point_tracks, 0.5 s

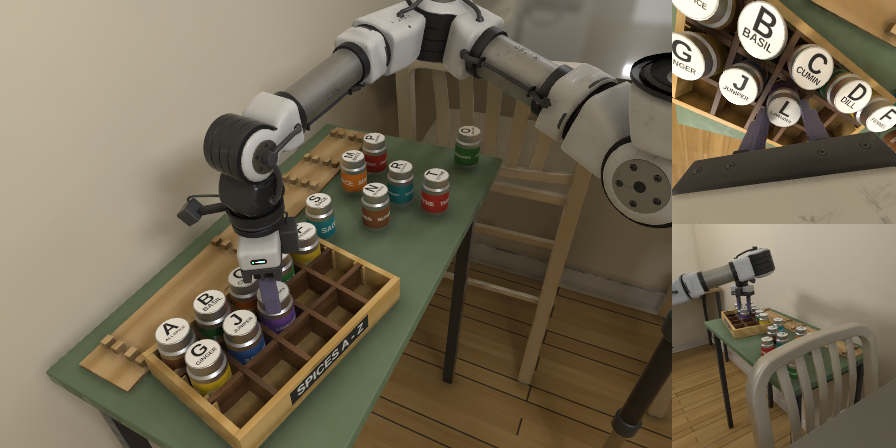R -86 91 684, 7 78 63, -9 -62 78, 43. Base. Camera 585, -7 -78 -62
0: (257.4, 221.5, 0.609)
1: (271.6, 307.2, 0.660)
2: (272.1, 273.7, 0.709)
base: (0.000, 0.000, 0.000)

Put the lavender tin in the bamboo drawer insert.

0: (258.3, 225.1, 0.612)
1: (272.1, 315.0, 0.656)
2: (272.8, 272.4, 0.719)
